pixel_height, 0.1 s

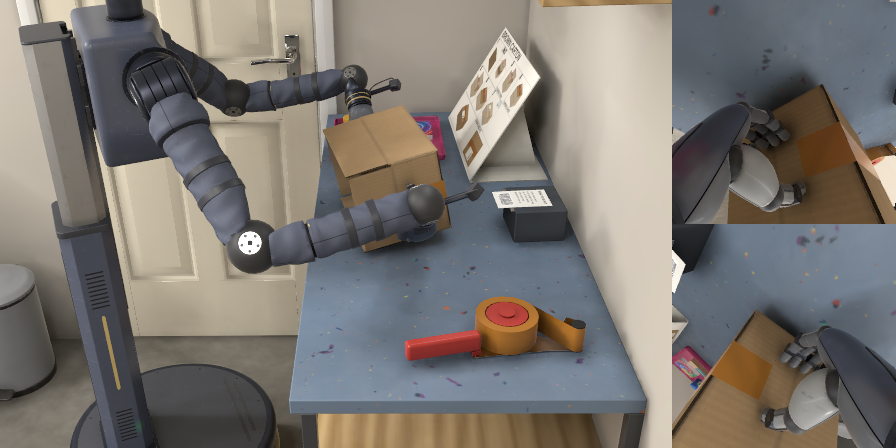R 129 772 1462, -18 1 98, 19 98 2, 60, tips 15 10 125, 21 84 125, 4 86 125, -12 85 121, -27 87 109. L 72 769 1752, 19 -1 -98, -2 -100 1, 54, tips 15 -13 124, 21 -80 125, 4 -82 125, -13 -85 122, -27 -84 111. Base. Camera 889, -2 49 87, 100 4 0

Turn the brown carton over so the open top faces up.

R412212093498500520498t499499500m501496501r500499500 L379157095497501521503t500501500i500498500m500499500r500500500l499496498
